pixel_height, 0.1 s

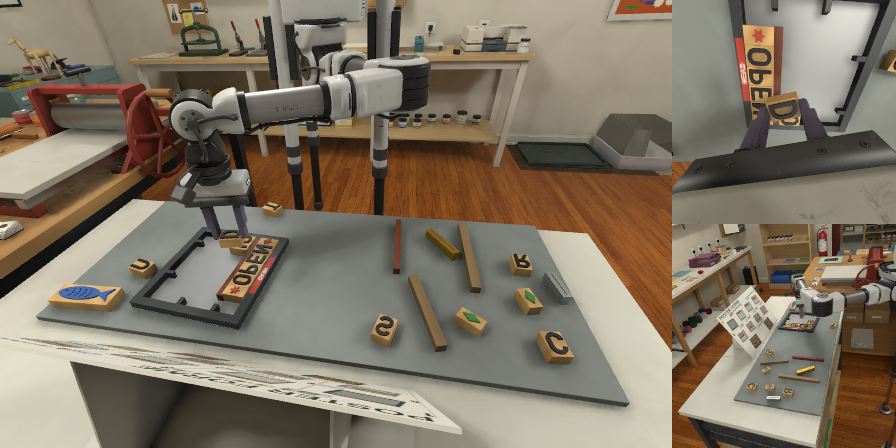R -221 366 488, 0 100 1, -100 0 -3, 41. Base. Camera 469, -2 59 81, 100 4 0

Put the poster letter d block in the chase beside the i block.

R226236084500526500492 B500500500
